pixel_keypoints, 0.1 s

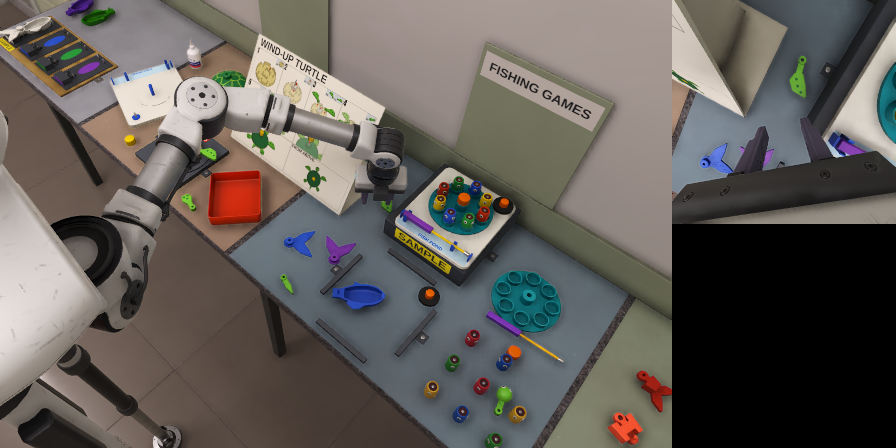R 96 -59 1204, -2 41 91, 100 3 1, 45. Base. Camera 1036, 1 -59 -81

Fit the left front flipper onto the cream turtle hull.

R554415538536450536563453534 B500500500
